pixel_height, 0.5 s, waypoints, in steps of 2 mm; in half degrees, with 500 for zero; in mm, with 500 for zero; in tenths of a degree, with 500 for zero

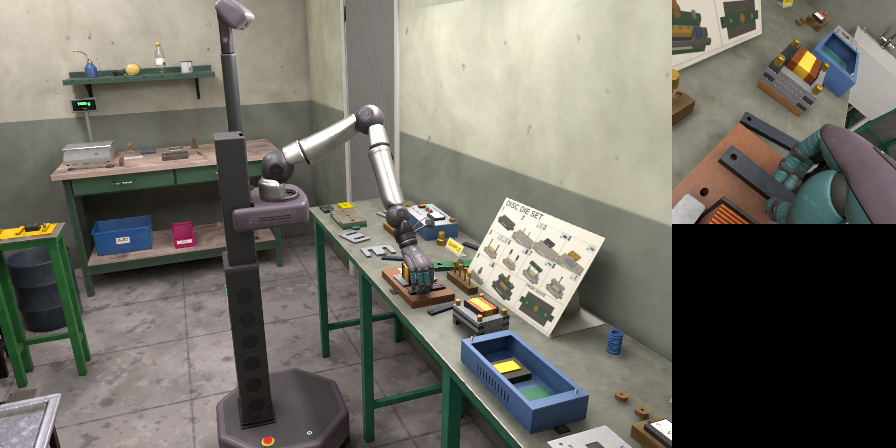R 246 734 1474, 6 100 2, 39 -1 -92, 15, tips 15 30 125, 20 60 126, 4 59 125, -12 57 122, -28 56 109. Base. Camera 1625, -1 33 94, 100 4 0

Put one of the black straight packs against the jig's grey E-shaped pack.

R423286446500500500508t500496500i499504500m500505500r500505500l500505500
